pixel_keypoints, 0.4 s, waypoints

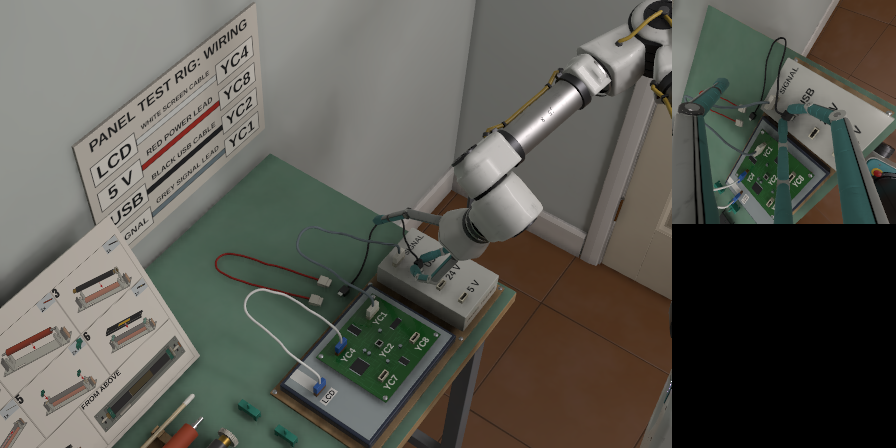R 140 62 1696, -38 29 88, 70 71 6, 69, tips 0 -96 200, 13 5 201, -12 5 201. Base. Camera 1437, 0 -63 -78

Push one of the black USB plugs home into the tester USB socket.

R614524500561523500600583500t500501500i505503500m495503500 B500500500
